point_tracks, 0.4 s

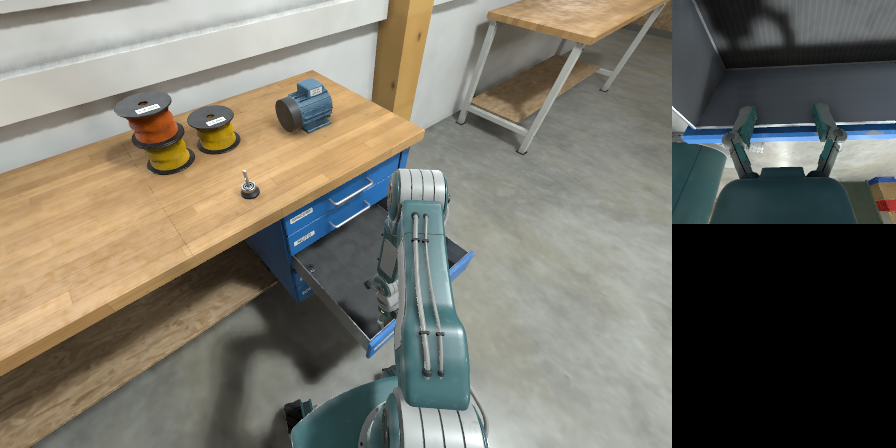R 169 310 971, 10 75 65, 77 -48 43, 56. Base. Camera 1028, 0 -66 -75
0: (387.8, 297.3, 0.893)
1: (379.2, 326.8, 0.955)
2: (395.5, 312.3, 0.988)
base: (0.000, 0.000, 0.000)

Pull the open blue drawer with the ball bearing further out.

0: (388.6, 298.3, 0.892)
1: (379.9, 327.8, 0.953)
2: (396.4, 313.4, 0.986)
